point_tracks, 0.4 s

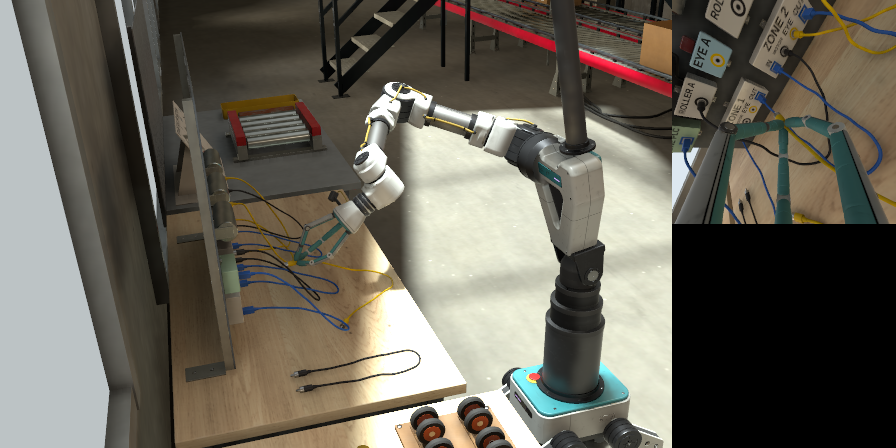R -95 91 1851, -76 65 8, 60 65 47, 3, tips 0 -6 198, 9 3 199, -7 3 200. Base. Camera 986, -7 -90 -43
0: (333.6, 228.4, 1.841)
1: (295.5, 255.6, 1.845)
2: (301.1, 261.2, 1.856)
3: (0.000, -0.006, 0.198)
4: (0.009, 0.003, 0.199)
5: (-0.007, 0.003, 0.200)
base: (0.000, 0.000, 0.000)

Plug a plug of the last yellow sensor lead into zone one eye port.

0: (307.8, 234.6, 1.813)
1: (269.1, 261.9, 1.819)
2: (274.1, 266.9, 1.829)
4: (0.003, 0.002, 0.197)
5: (-0.001, 0.001, 0.197)
